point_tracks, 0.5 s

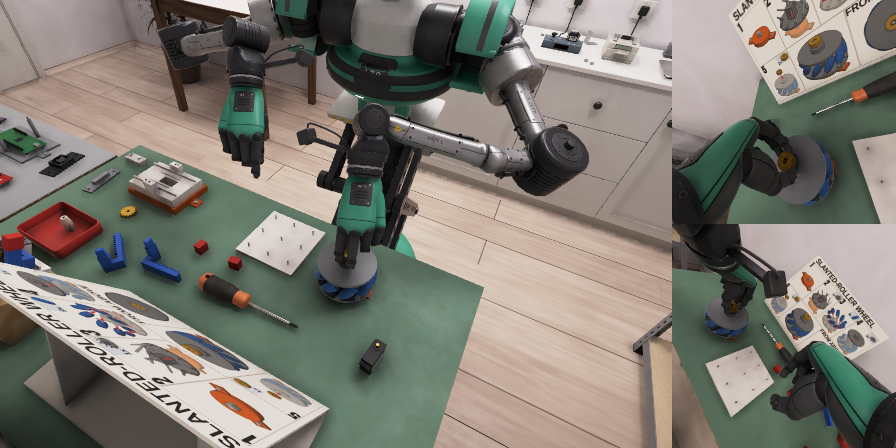R -148 -112 712, -4 72 69, 0 69 -72, 16, tips 15 25 125, 15 68 126, 6 44 74, -10 41 66, -21 39 59. L 20 47 664, -4 72 69, 11 -68 72, 22, tips 15 -28 124, 24 -64 125, 6 -67 125, -10 -40 61, -21 -40 55. Base. Camera 1408, 4 -72 -69
0: (249.5, 104.2, 0.629)
1: (258.3, 158.3, 0.725)
2: (255.5, 169.3, 0.699)
3: (0.015, 0.025, 0.125)
4: (0.015, 0.068, 0.126)
5: (0.006, 0.044, 0.074)
6: (-0.010, 0.041, 0.066)
7: (-0.021, 0.039, 0.059)
10: (351.2, 197.2, 0.581)
11: (347.4, 240.8, 0.680)
12: (345.2, 258.4, 0.649)
13: (0.015, -0.028, 0.124)
14: (0.024, -0.064, 0.125)
15: (0.006, -0.067, 0.125)
16: (-0.010, -0.040, 0.061)
17: (-0.021, -0.040, 0.055)
base: (0.000, 0.000, 0.000)

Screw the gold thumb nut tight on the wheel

0: (249.5, 104.2, 0.629)
1: (258.4, 158.4, 0.725)
2: (255.6, 169.3, 0.700)
5: (0.006, 0.043, 0.074)
6: (-0.010, 0.041, 0.065)
10: (351.4, 197.4, 0.582)
11: (352.6, 246.5, 0.671)
12: (340.6, 252.9, 0.659)
13: (0.016, -0.048, 0.118)
14: (0.022, -0.055, 0.122)
15: (0.006, -0.057, 0.122)
16: (-0.010, -0.041, 0.057)
17: (-0.021, -0.041, 0.051)
